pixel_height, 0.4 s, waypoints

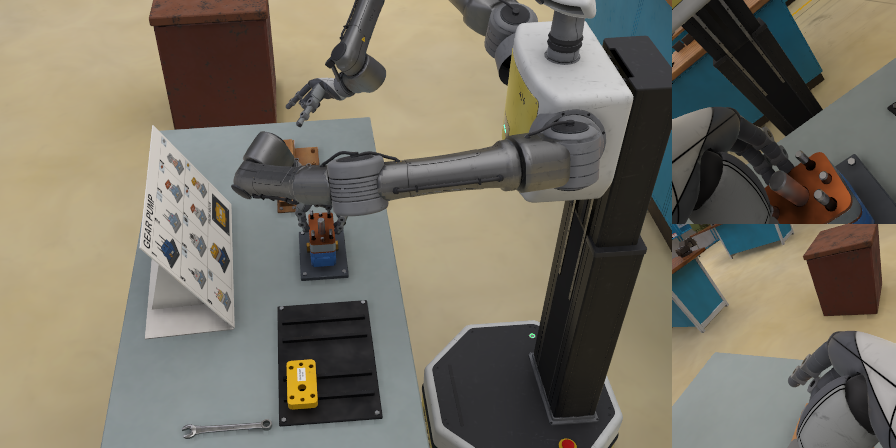R -145 1122 1708, -74 59 -33, -25 21 94, 70, tips 9 -7 134, 16 111 135, 7 47 80, -11 44 71. L -72 1184 1328, -1 100 0, -100 -1 -7, 53, tips 13 -16 134, 26 -86 135, 6 -86 135, -11 -46 60. Base. Camera 1279, -2 66 75, 100 3 0

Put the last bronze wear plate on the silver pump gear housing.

R293111157500500500490t501508500i500492501m500500499r500500500 L320226094500500500499t500501500i500500500m500499500r500500500 B500500500
